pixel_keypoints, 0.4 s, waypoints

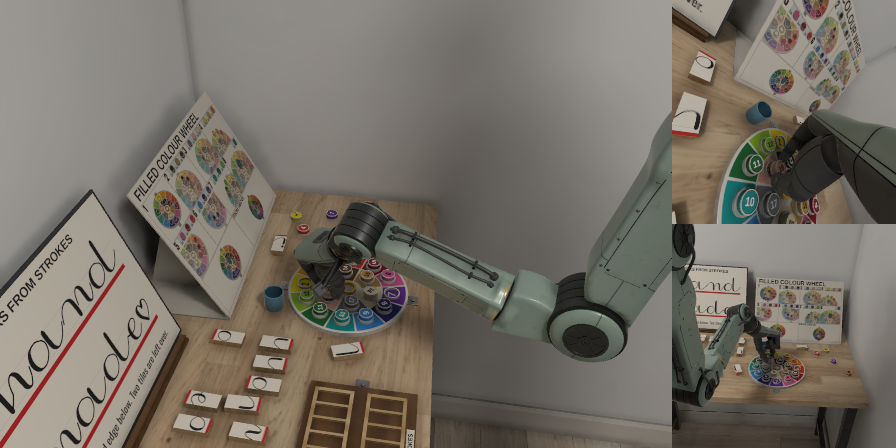R -15 119 1147, 19 66 73, -69 -44 58, 9, tips 19 36 148, 21 76 150, 8 54 75, -13 51 67. Base. Camera 815, 2 -81 -59

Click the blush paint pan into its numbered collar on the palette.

R477537503494600506487593501t501511497i502489497m500500501r500500500 B500500500
